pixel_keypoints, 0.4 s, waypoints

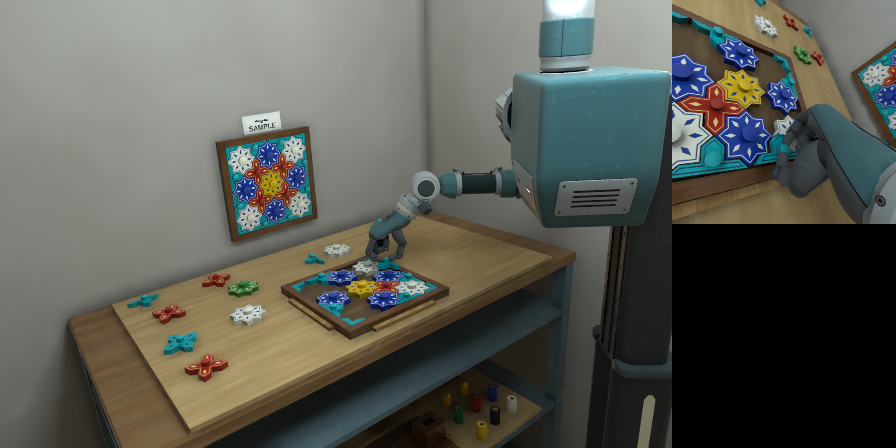R 129 100 1316, 5 95 32, -100 5 -1, 4, tips 17 34 106, 18 60 108, 6 45 63, -10 42 56, -22 42 51. Base. Camera 580, -8 -94 -33

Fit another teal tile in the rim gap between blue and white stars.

R548498503552563503546563503t501506497i501494497m500500500r500500500l501499501 B500500500
